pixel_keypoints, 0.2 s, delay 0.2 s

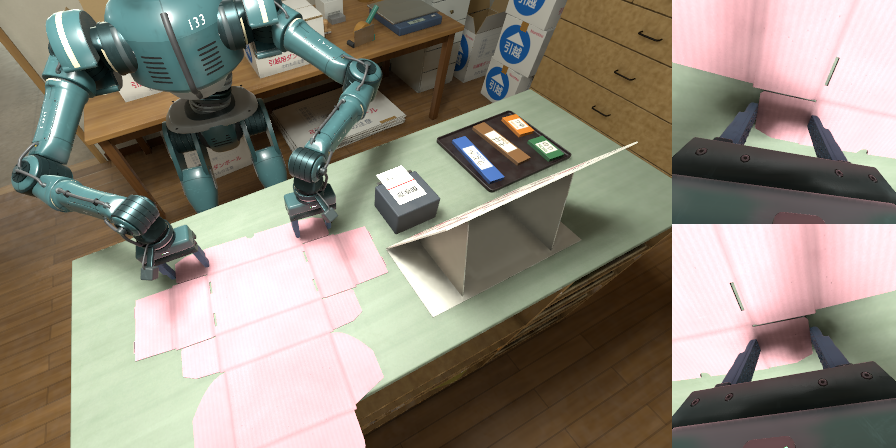R -350 104 801, 12 58 81, -93 34 -10, 70. L -59 9 851, 0 62 79, -94 27 -22, 71. Base. Camera 695, -6 -60 -80

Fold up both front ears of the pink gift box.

R322493550364526543332544546 L461431547449486542479475541 B500500500
